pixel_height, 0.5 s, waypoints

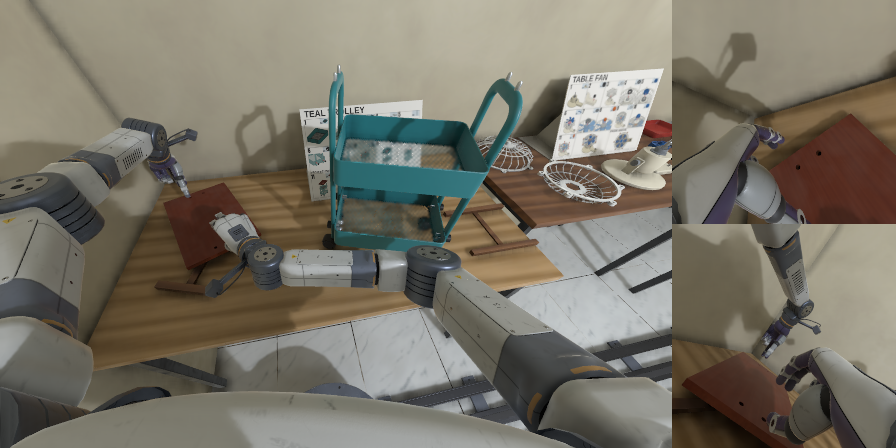R -296 476 369, -50 74 45, -48 -67 56, 36, tips 15 21 124, 24 72 125, 6 72 125, -10 40 66, -22 39 60. L -516 497 590, 9 97 -21, 60 -23 -77, 96, tips 15 12 123, 23 -106 124, 6 -106 125, -10 -40 66, -21 -39 60. Base. Head 5 49. Camera 568, 0 76 65, 100 0 0

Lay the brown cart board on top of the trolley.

R230241050499500500499t500500500i500499499r499500500l500501499 L191198030500499500500t500500501m500499499r500500499l500500500 B500500500 E500500
